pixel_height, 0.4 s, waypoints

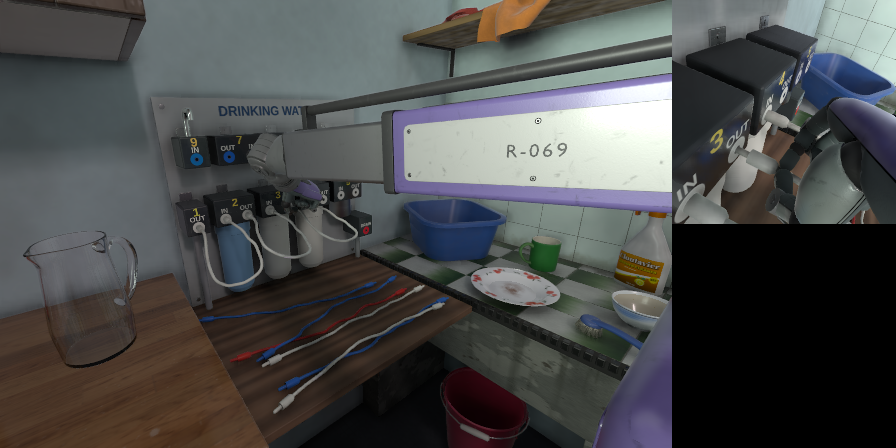R -106 219 785, -23 90 38, 74 -9 66, 0, tips 18 39 104, 20 53 103, 7 33 70, -8 28 64, -17 31 56. Base. Camera 462, -1 31 95, 100 3 0

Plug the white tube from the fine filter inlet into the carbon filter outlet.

R295211243t502516490i503486489m500500500r500500499l500500501
